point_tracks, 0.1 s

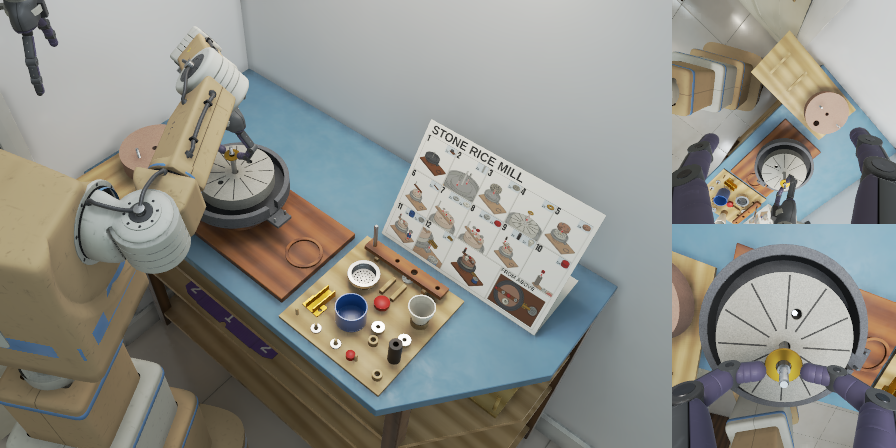R -234 -153 1484, 1 63 78, 90 33 -28, 30, tips 0 -24 130, 0 22 130. L -555 -308 1262, -2 63 77, -10 -77 63, 126, tips 0 74 146, 0 -74 146. Base. Camera 1229, 0 -64 -77
0: (223.6, 114.6, 1.391)
1: (221.7, 151.7, 1.491)
2: (240.6, 158.3, 1.478)
3: (0.000, -0.024, 0.130)
4: (0.000, 0.022, 0.130)
10: (23.4, 6.6, 1.169)
11: (51.7, 39.4, 1.308)
12: (38.1, 86.6, 1.216)
13: (0.000, 0.074, 0.146)
14: (0.000, -0.074, 0.146)
base: (0.000, 0.000, 0.000)

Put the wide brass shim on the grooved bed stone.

0: (224.2, 119.5, 1.402)
1: (223.8, 156.6, 1.501)
2: (239.7, 162.2, 1.489)
3: (0.000, -0.021, 0.128)
4: (0.000, 0.018, 0.128)
10: (23.4, 6.5, 1.169)
11: (51.7, 39.4, 1.308)
12: (38.1, 86.6, 1.216)
13: (0.000, 0.074, 0.147)
